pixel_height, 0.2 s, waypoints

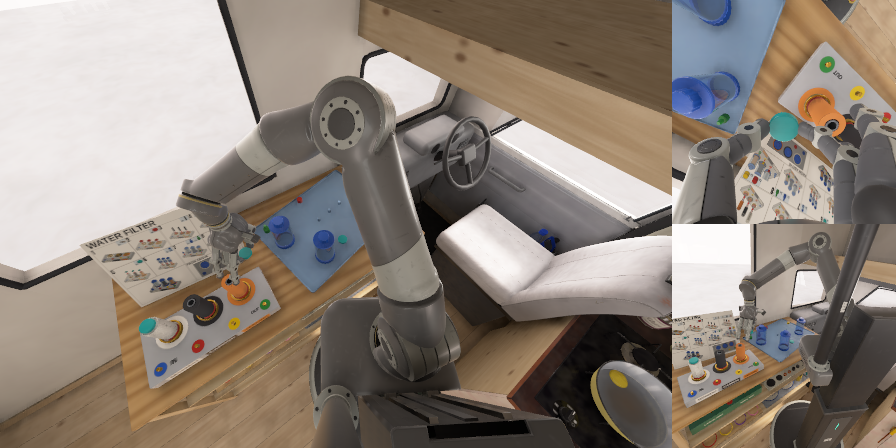R -305 673 331, 0 100 0, -36 0 -93, 36, tips 0 -31 175, 30 95 176, 0 28 177, -30 95 176. Base. Camera 898, 0 84 55, 100 0 0

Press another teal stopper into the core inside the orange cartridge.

R230265221499493500485t500514496i500501499m500479493r500500500 B500500500
